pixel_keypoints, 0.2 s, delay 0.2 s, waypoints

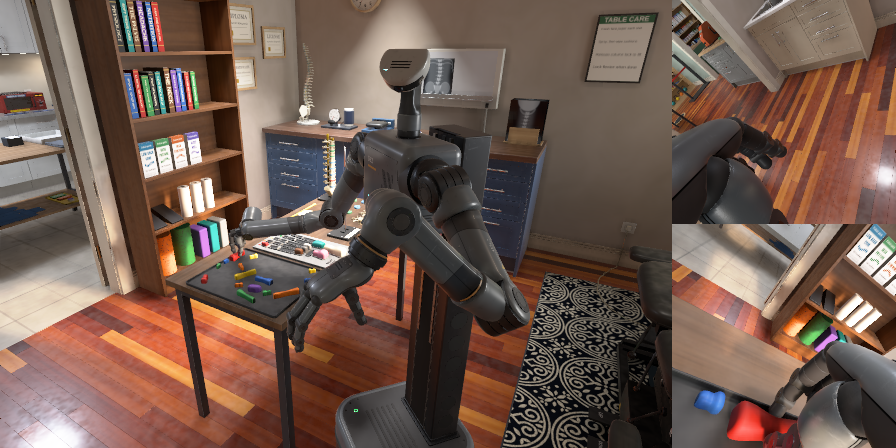R -423 120 1770, -4 91 42, -68 -33 65, 4, tips 17 31 124, 25 60 126, 6 44 75, -13 40 67. L -12 173 700, 1 92 39, 95 -13 29, 96, tips 17 13 122, 29 -106 123, 6 -107 125, -18 -107 121. Base. Camera 833, -1 -92 -39

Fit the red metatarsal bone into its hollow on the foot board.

R400501499402539501401538496t502516495i499485494m500500497r500500497 L491557500523639500459660500 B500500500
